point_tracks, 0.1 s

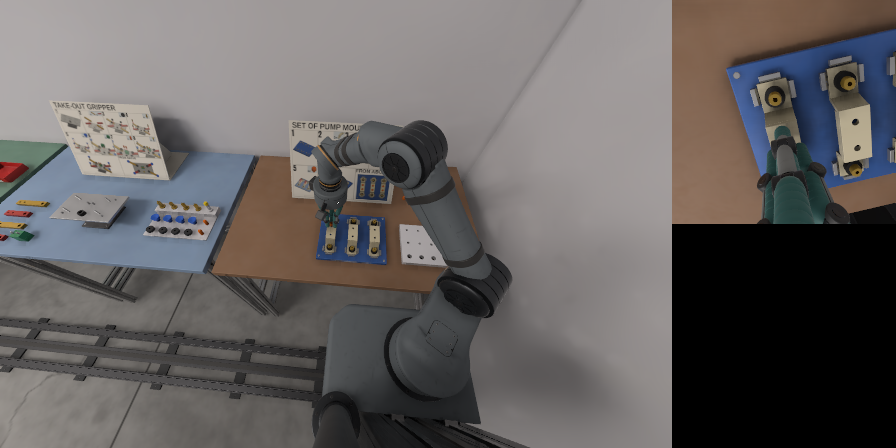R -16 -5 805, 0 55 83, 91 -35 24, 14. Base. Head 5 56. Camera 1586, 0 -56 -83
0: (329.9, 200.3, 0.705)
1: (326.1, 223.3, 0.801)
2: (334.8, 219.9, 0.809)
base: (0.000, 0.000, 0.000)
head: (0.086, 0.977)

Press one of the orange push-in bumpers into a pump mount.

0: (330.0, 201.5, 0.710)
1: (328.0, 223.5, 0.808)
2: (333.0, 221.6, 0.813)
